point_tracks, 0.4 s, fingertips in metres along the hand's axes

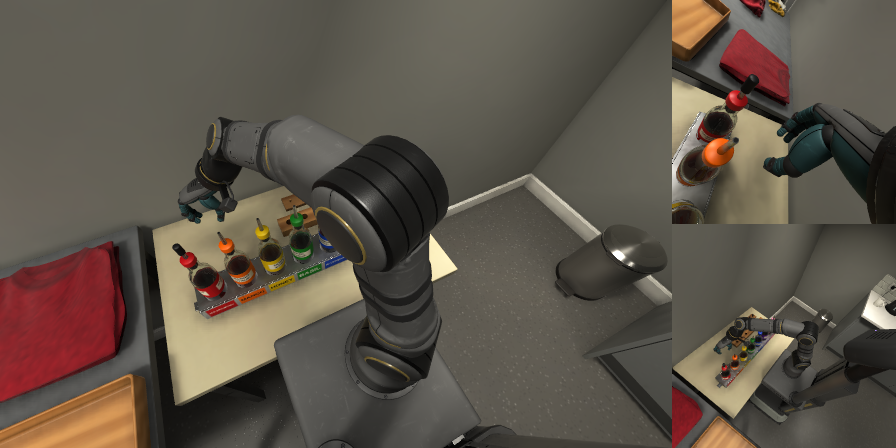R -267 -14 602, 1 56 83, -100 -1 2, 35, tips 12 15 104, 18 63 105, 3 63 106. Base. Camera 733, 0 -56 -83
0: (181.9, 176.5, 0.503)
1: (220.4, 216.7, 0.602)
2: (194.4, 216.3, 0.603)
3 thumb: (0.012, 0.015, 0.104)
4 index: (0.018, 0.063, 0.105)
5 middle: (0.003, 0.063, 0.106)
base: (0.000, 0.000, 0.000)

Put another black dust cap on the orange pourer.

0: (230.8, 166.6, 0.595)
1: (257.3, 203.1, 0.694)
2: (234.7, 202.4, 0.695)
5 middle: (0.003, 0.063, 0.105)
